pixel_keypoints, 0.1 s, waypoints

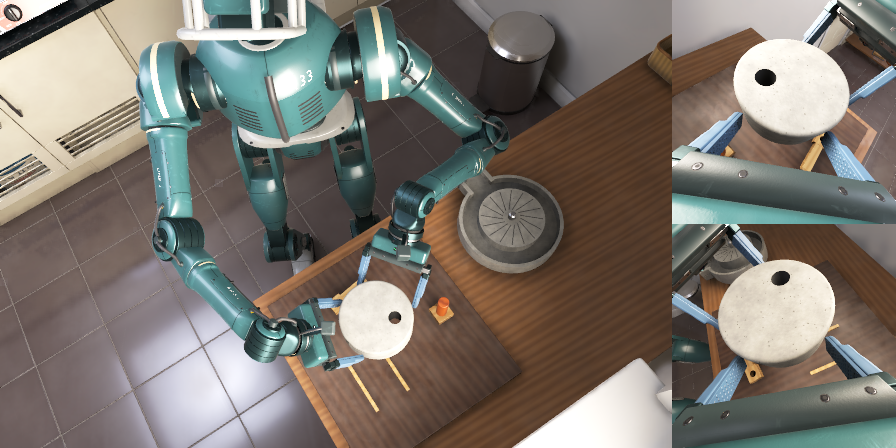R 20 216 1120, 70 6 71, 34 85 -40, 110. L 108 138 1146, -20 89 41, -91 -33 25, 110. Base. Camera 1274, -11 -40 -91

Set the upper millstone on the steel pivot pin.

R472656496504603495530689493 L560519496517579491572613492 B500500500
